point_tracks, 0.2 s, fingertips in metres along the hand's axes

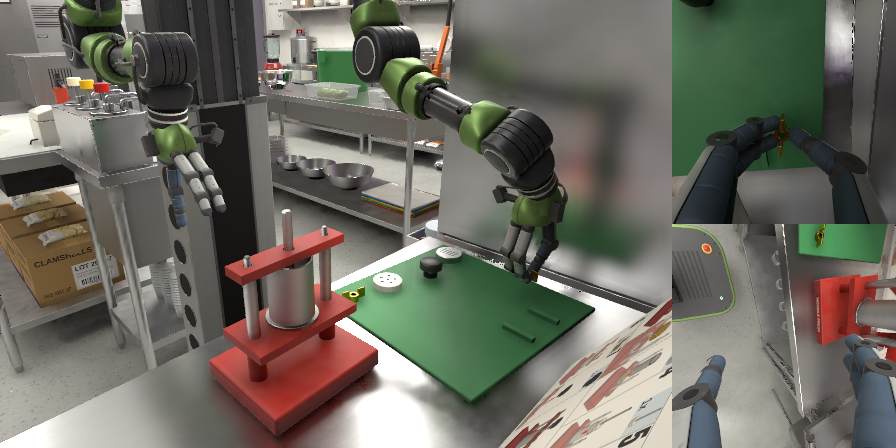R -228 -20 750, 29 96 5, 58 -13 -80, 126, tips 0 -75 146, 12 74 147, -12 74 147. L 324 77 783, 1 92 39, 88 -19 43, 8, tips 0 13 145, 12 -11 146, -12 -13 146. Camera 1307, -1 -92 -39
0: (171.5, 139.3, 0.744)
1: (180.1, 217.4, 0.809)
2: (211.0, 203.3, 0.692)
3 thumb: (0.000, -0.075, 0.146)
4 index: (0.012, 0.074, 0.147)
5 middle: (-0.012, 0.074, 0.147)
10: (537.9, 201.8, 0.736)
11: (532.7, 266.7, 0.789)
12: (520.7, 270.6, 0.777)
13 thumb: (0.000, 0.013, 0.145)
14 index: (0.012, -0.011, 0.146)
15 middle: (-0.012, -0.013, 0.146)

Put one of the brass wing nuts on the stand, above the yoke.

0: (171.2, 139.3, 0.744)
1: (179.8, 217.4, 0.809)
2: (210.7, 203.2, 0.692)
10: (518.1, 184.0, 0.699)
11: (512.3, 254.0, 0.749)
12: (502.6, 256.4, 0.742)
13 thumb: (0.000, 0.006, 0.143)
14 index: (0.012, -0.006, 0.144)
15 middle: (-0.012, -0.008, 0.144)
